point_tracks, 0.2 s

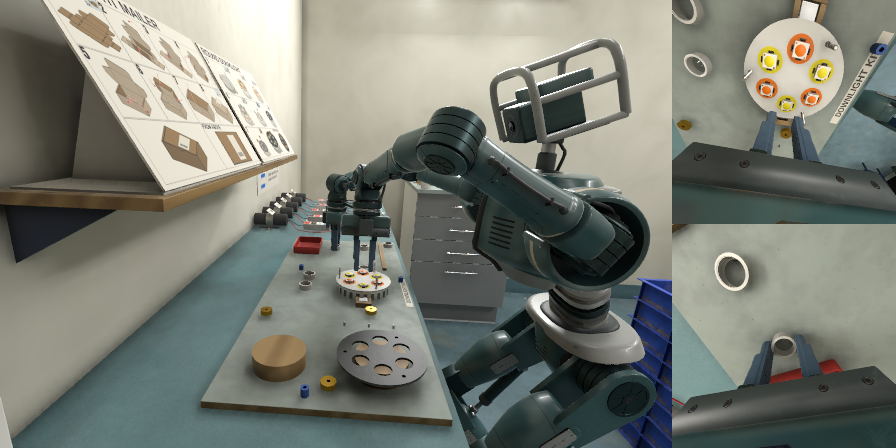R -2 71 1183, -4 97 26, -19 24 -95, 32. L 66 100 833, -5 100 6, 100 6 -8, 22. Base. Camera 392, 3 -97 -25
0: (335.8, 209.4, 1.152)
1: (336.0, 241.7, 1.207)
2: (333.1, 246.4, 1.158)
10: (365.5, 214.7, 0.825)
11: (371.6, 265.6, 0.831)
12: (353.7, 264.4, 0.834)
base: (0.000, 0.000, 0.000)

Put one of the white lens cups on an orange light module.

0: (335.8, 209.1, 1.152)
1: (335.8, 241.7, 1.205)
2: (333.2, 245.8, 1.160)
10: (360.4, 211.4, 0.811)
11: (369.9, 264.0, 0.813)
12: (343.6, 261.2, 0.826)
